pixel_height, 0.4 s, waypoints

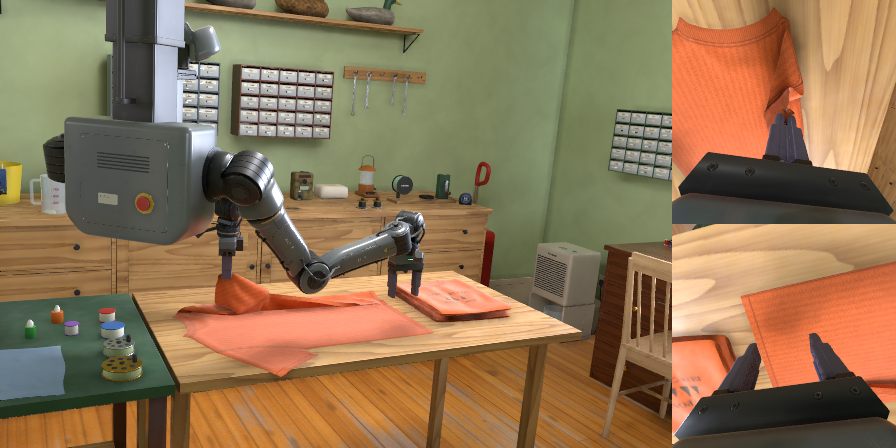R 238 581 1898, 0 100 0, -91 0 -42, 69. L -288 565 1915, -1 100 8, -13 -8 99, 3. Base. Camera 692, 1 20 98, 100 -7 0

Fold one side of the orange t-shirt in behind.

R402291112 L221263147497499499498 B500500500
